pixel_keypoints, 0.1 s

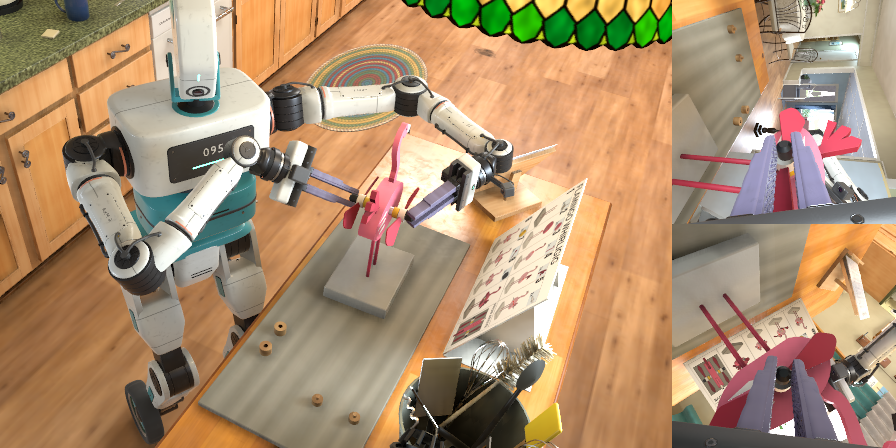R 30 -58 1459, 84 32 43, 34 -94 4, 17. L 165 -15 1424, -77 53 -35, -2 -57 -82, 17. Base. Camera 1148, 9 -75 -66

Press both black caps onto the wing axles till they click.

R465429499508478499518439500 L617445500578475493576501507 B500500500
